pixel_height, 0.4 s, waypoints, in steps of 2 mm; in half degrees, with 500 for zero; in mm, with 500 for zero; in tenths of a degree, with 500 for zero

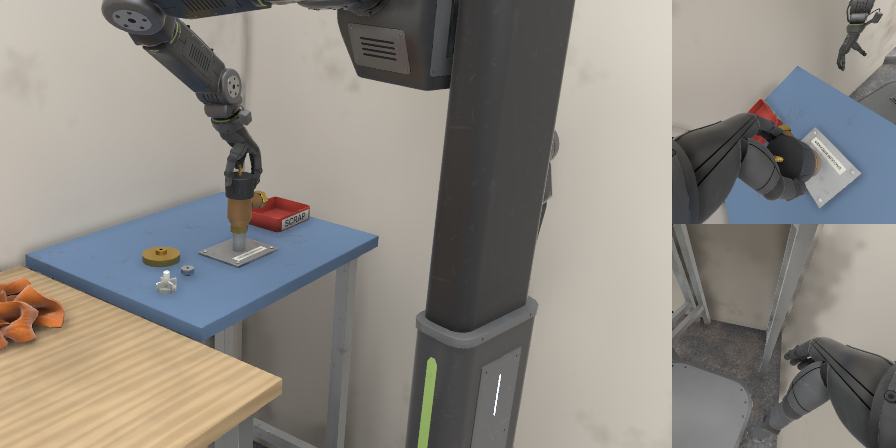R 289 767 1393, -21 93 -30, -57 13 81, 81, tips 13 -10 103, 18 89 104, 3 90 105, -11 90 102, -24 88 86. L -170 427 1406, -15 96 -22, -58 -26 -77, 53, tips 12 -8 104, 20 -73 106, 4 -73 105, -8 -35 47, -18 -35 43. Base. Camera 1402, 2 34 94, 100 -6 0

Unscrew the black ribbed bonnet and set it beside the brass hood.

R447344317500500500500 L239180488501369501485t504469493i499517499m500517497r500501501l500500500 B500500500
